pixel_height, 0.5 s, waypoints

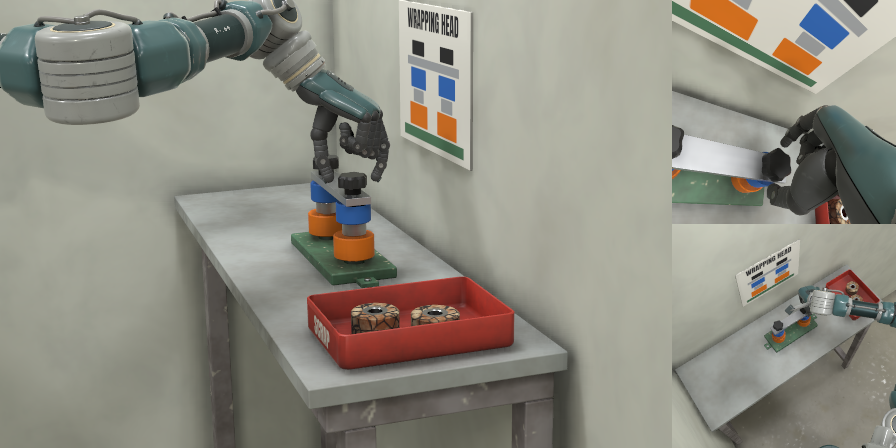R 12 318 1415, -1 100 -1, 100 1 -4, 30, tips 11 16 124, 17 78 125, 7 44 68, -10 42 58, -22 41 53. Base. Camera 455, -1 26 96, 100 3 0

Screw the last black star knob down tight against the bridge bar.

R321134190500496500527t504483500i498518500m499500506r500499505l500499504 B500500500
